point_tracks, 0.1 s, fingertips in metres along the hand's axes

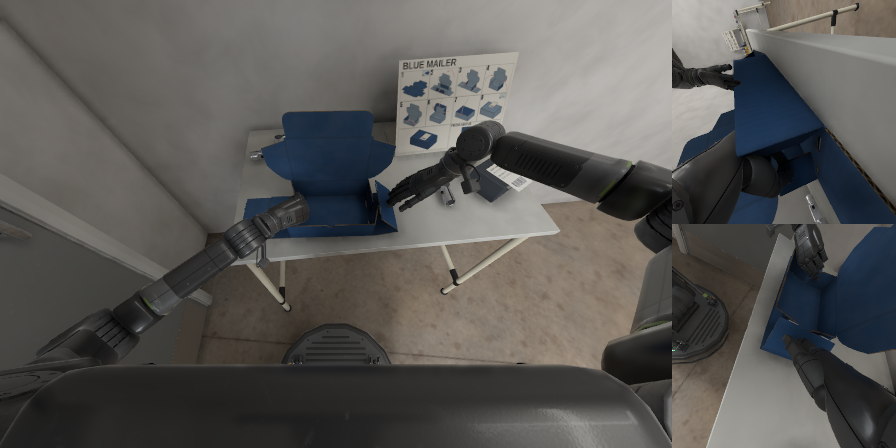R 252 -48 636, 30 58 76, -92 -3 39, 27, tips 56 104 75, 27 142 98, 3 148 107, -17 145 97, -40 123 85. L -120 -68 684, -9 -55 83, -100 6 -7, 0, tips 15 -40 124, 17 -52 125, 7 -45 62, -10 -43 56, -22 -41 51. Base. Head 0 55. Camera 588, 0 -54 -84
0: (423.8, 174.9, 0.545)
1: (432.8, 206.3, 0.627)
2: (415.1, 206.2, 0.645)
3 thumb: (0.056, 0.104, 0.075)
4 index: (0.027, 0.142, 0.098)
5 middle: (0.003, 0.148, 0.107)
6 ring: (-0.017, 0.145, 0.097)
7 little: (-0.040, 0.123, 0.085)
10: (293.3, 222.3, 0.585)
11: (292.5, 201.0, 0.684)
12: (299.1, 200.6, 0.685)
13 thumb: (0.015, -0.040, 0.124)
14 index: (0.017, -0.052, 0.125)
15 middle: (0.007, -0.045, 0.062)
16 ring: (-0.010, -0.043, 0.056)
17 little: (-0.022, -0.041, 0.051)
base: (0.000, 0.000, 0.000)
head: (-0.001, 0.959)

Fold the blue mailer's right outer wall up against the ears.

0: (415.0, 173.5, 0.541)
1: (426.1, 205.2, 0.622)
2: (407.0, 205.4, 0.641)
4 index: (0.026, 0.144, 0.097)
5 middle: (0.005, 0.156, 0.099)
10: (293.8, 223.8, 0.591)
11: (292.5, 202.9, 0.691)
12: (299.2, 202.5, 0.692)
13 thumb: (0.021, -0.060, 0.115)
14 index: (0.021, -0.032, 0.116)
17 little: (-0.021, -0.041, 0.052)
